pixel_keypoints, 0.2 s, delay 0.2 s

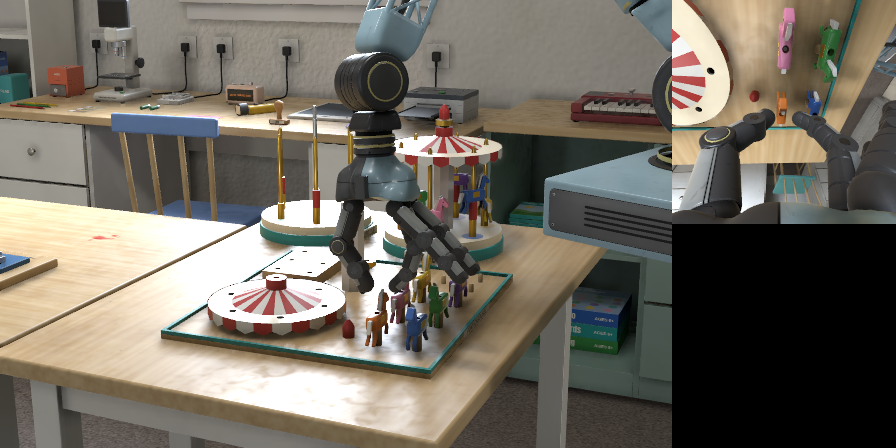R 65 77 1529, 6 99 13, 92 0 -39, 22, tips 0 -24 176, 30 124 157, 0 21 178, -30 124 157. Base. Camera 575, -1 -97 -26

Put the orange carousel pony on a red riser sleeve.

R541479504535602503554603506t500508500i500500500m500494500r500500500 B500500500
